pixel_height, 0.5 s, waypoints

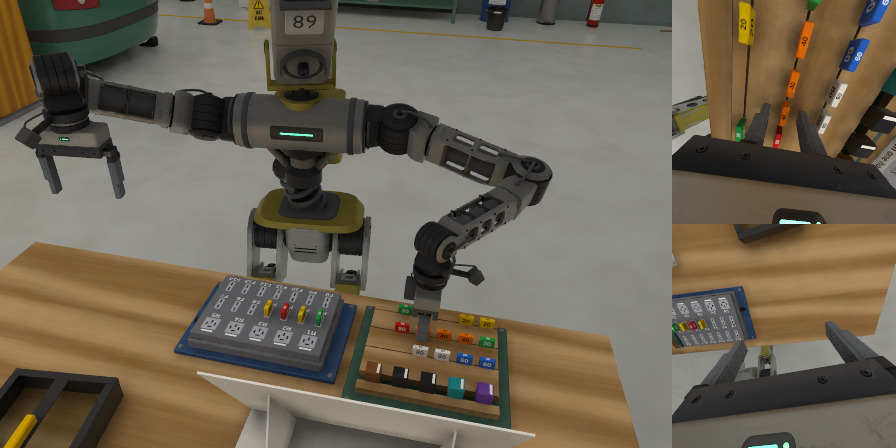R -442 475 835, 0 100 0, -99 0 12, 110. L 185 753 776, -1 100 0, -23 0 -97, 37. Base. Camera 790, 1 55 84, 100 -1 0

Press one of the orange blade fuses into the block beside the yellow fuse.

R086187315 L423326038500500500463 B500500500
